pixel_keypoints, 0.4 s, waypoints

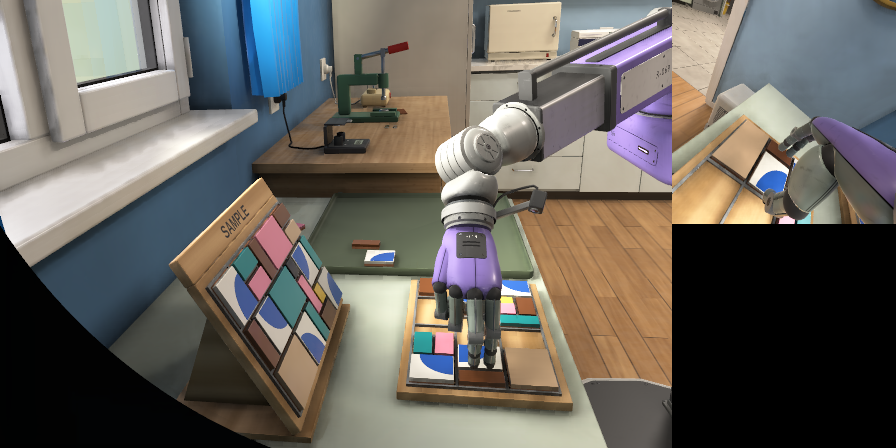R 172 141 717, 4 96 29, -17 30 -94, 54, tips 14 12 122, 24 81 123, 6 82 123, -9 32 78, -18 32 70. Base. Camera 1205, -4 -94 -33

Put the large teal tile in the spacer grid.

R646521519640648508644685500t500499500i500500500m500500500r500500499l500501500 B500500500
